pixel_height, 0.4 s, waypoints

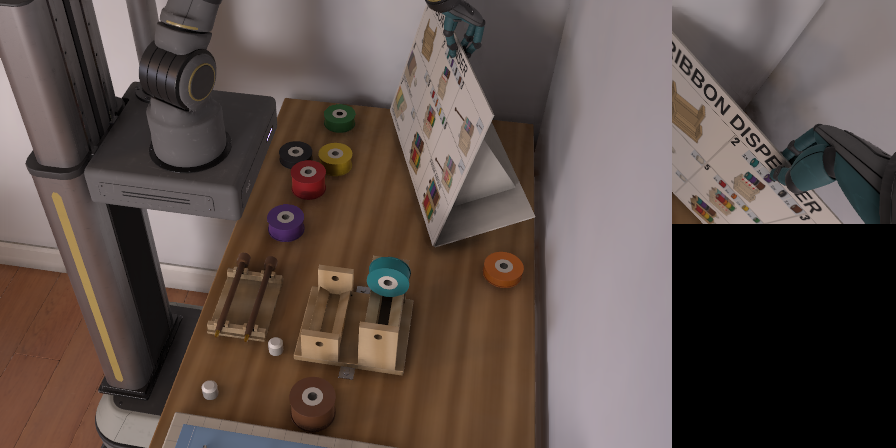R 215 743 1190, -12 99 -1, 98 12 17, 0, tips 13 35 104, 18 44 105, 4 44 105. Base. Camera 1024, 0 70 71, 100 0 0

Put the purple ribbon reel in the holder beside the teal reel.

R459066249499499503500t506536475i497474484m500486491 B500500500
